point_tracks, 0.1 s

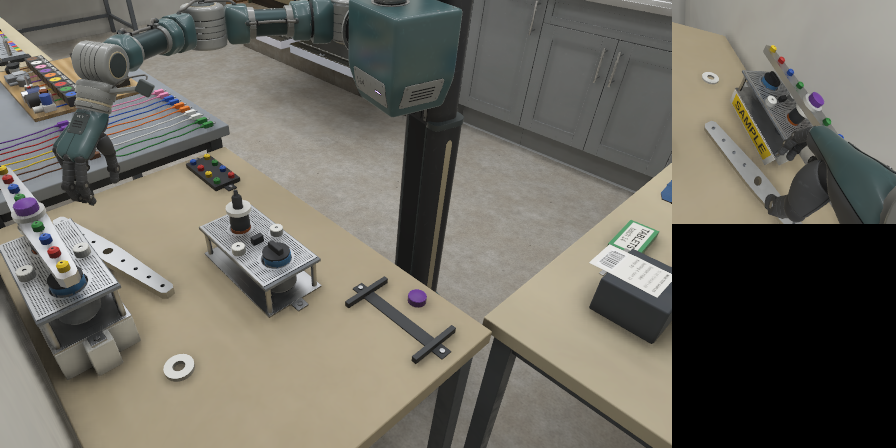R -436 -69 921, 1 79 61, -35 58 -74, 56, tips 15 11 124, 24 82 126, 7 82 125, -10 40 66, -21 39 60. Base. Camera 1458, -1 -80 -60
0: (78.1, 127.0, 0.847)
1: (113.4, 175.5, 0.949)
2: (84.9, 197.0, 0.893)
3: (0.015, 0.011, 0.124)
4: (0.024, 0.082, 0.126)
5: (0.007, 0.082, 0.125)
6: (-0.010, 0.040, 0.066)
7: (-0.021, 0.039, 0.060)
base: (0.000, 0.000, 0.000)

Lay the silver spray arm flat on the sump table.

0: (66.5, 141.8, 0.867)
1: (104.6, 188.5, 0.966)
2: (70.8, 208.6, 0.914)
5: (0.006, 0.082, 0.125)
7: (-0.021, 0.040, 0.059)
